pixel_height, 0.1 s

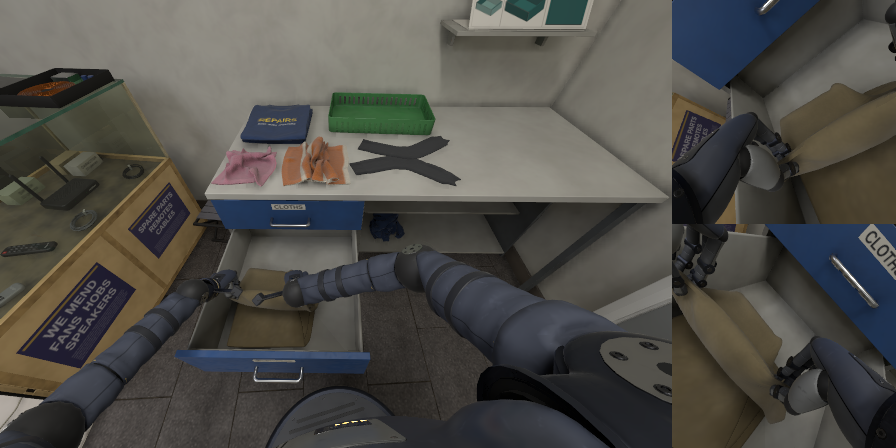R -143 774 362, -2 100 -4, -25 3 97, 2, tips 19 33 124, 22 51 126, 4 49 124, -12 47 121, -27 49 110. L -342 775 367, 4 100 -3, -2 -3 -100, 3, tips 20 -32 124, 21 -51 126, 7 -49 126, -13 -47 122, -28 -49 109. Base. Head -14 49. Camera 923, 0 75 66, 100 0 0

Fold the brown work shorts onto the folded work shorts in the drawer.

R293294147499500500498t501536482i496476488m500493496r500500500l500500500 L235292147500500500497t500461481i497524487m498512493r500500500l500500500 B500500500
